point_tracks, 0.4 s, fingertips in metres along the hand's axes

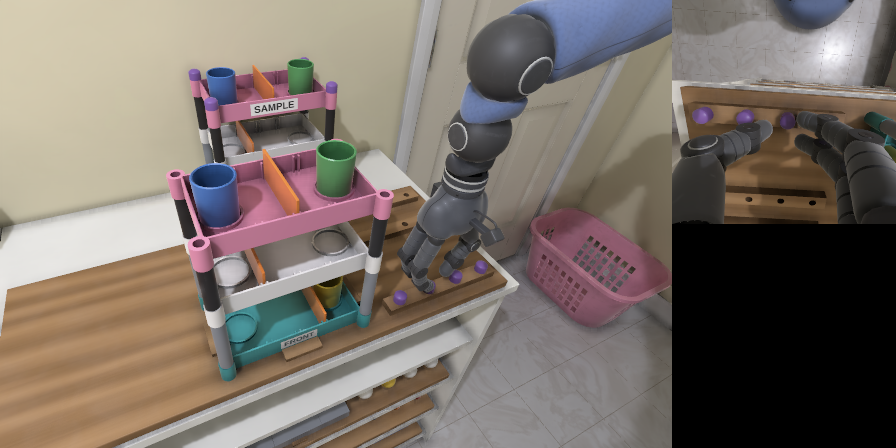R 169 81 686, -5 75 66, -90 26 -36, 27, tips 0 -26 177, 15 24 178, -15 24 178. Base. Camera 577, 6 -75 -66
0: (451.1, 216.7, 0.607)
1: (445.2, 266.1, 0.694)
2: (422.8, 274.5, 0.677)
3 thumb: (0.000, -0.026, 0.177)
4 index: (0.015, 0.024, 0.178)
5 middle: (-0.015, 0.024, 0.178)
base: (0.000, 0.000, 0.000)

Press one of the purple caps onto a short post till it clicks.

0: (449.6, 222.3, 0.613)
1: (444.1, 270.6, 0.700)
2: (421.6, 279.1, 0.683)
4 index: (0.015, 0.025, 0.178)
5 middle: (-0.015, 0.025, 0.178)
